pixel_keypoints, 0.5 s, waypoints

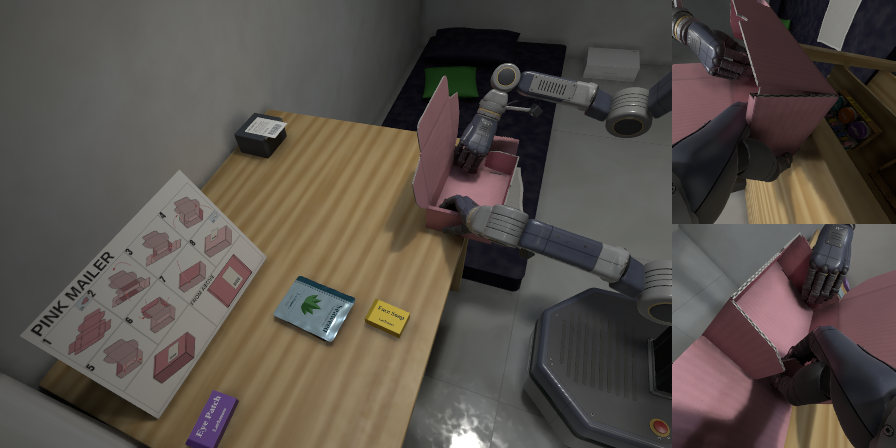R 371 -158 1143, -10 59 80, -42 71 -57, 0, tips 20 43 122, 21 55 127, 5 52 125, -12 48 121, -27 47 109. L 275 12 1016, -47 40 79, -36 73 -59, 6, tips 12 -42 123, 21 -62 124, 4 -64 125, -13 -64 122, -28 -64 109. Base. Camera 1613, -14 -64 -76

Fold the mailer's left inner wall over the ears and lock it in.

R649371515634414516632423513t501531482i498475488m500490495r501497498l500500500 L644487523608521523609513519t504496499i500499500m500501500r500501500l500501499 B500500500
